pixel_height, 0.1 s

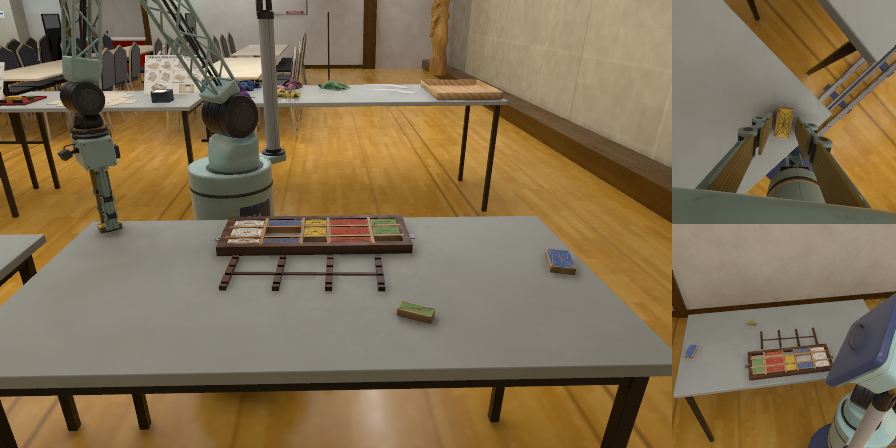R -655 549 1278, 0 100 0, -61 0 79, 46. Base. Camera 585, 0 41 91, 100 0 0

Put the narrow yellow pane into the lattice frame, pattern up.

R107217036500500500475 B500500500
